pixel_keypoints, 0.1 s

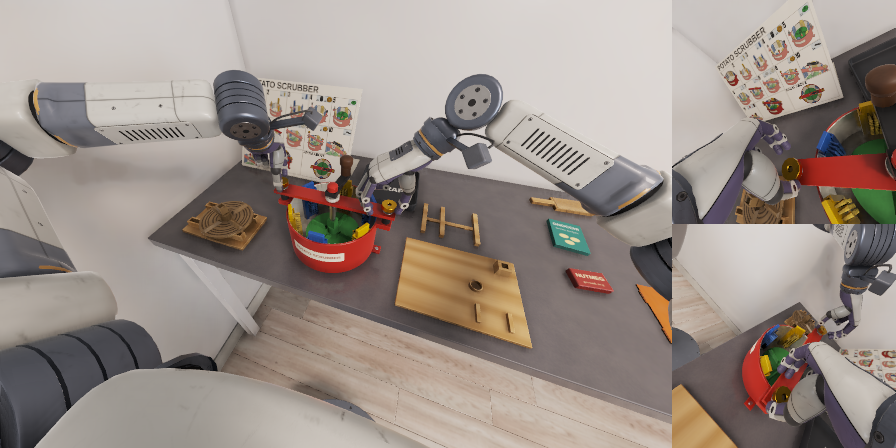R 99 -35 467, 1 69 73, -100 -4 5, 43, tips 17 16 125, 24 75 125, 6 74 125, -10 40 66, -22 39 59. L -134 -111 540, 0 69 73, 11 72 -68, 44, tips 14 -14 124, 24 -73 125, 7 -74 125, -10 -41 63, -22 -39 57. Base. Camera 478, 0 -69 -73

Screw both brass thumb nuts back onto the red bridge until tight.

R547398493549477495528475493t500518497i500500500m500500500r500500500l500500500 L429351522439432534441417505t501478496i500500500m500500500r500500500l500499500 B500500500
